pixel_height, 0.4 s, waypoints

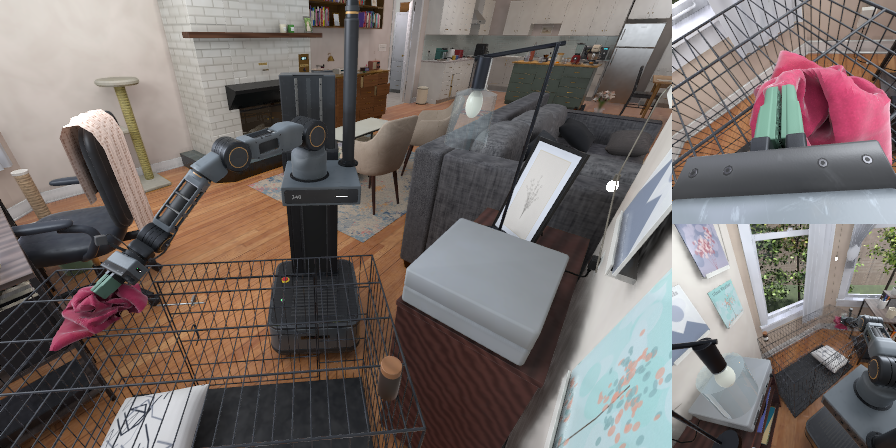R -614 579 595, -44 34 -83, -88 0 47, 2. Camera 690, 0 53 85, 100 -1 0

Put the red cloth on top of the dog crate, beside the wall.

R106300074500500500498
